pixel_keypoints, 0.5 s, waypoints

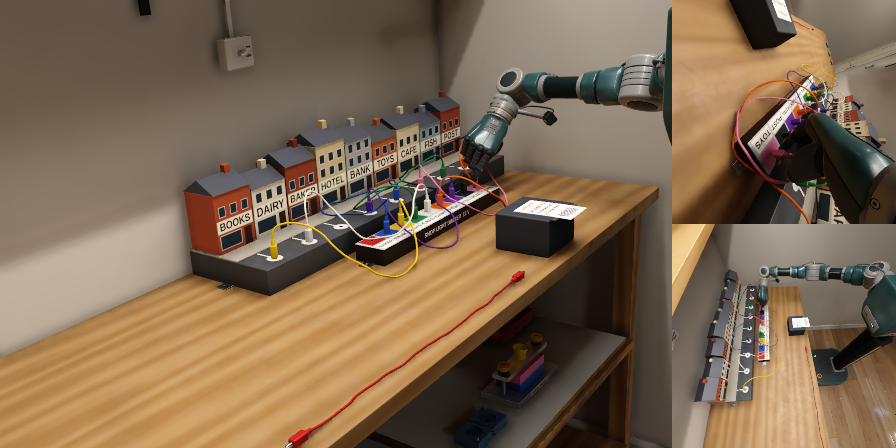R 321 -110 1768, -29 82 49, -45 33 -83, 0, tips 13 40 123, 15 60 126, 7 45 63, -10 43 56, -22 42 51. Base. Camera 550, -8 -94 -32

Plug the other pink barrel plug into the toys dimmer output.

R659365508640432505639435505t507534481i509460476m500500500r500499500l500500500 B500500500
